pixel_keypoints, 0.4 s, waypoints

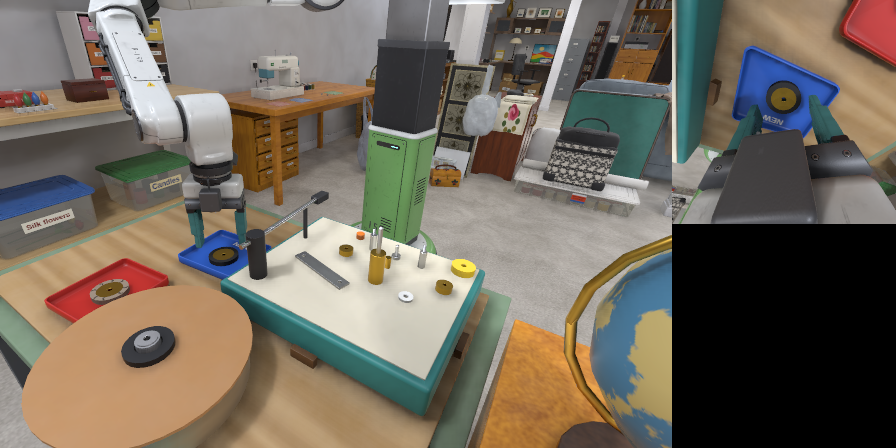R -219 28 672, -3 88 47, -99 2 -11, 68. Base. Camera 1208, 4 -88 -47

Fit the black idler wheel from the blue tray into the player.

R379456519 B500500500
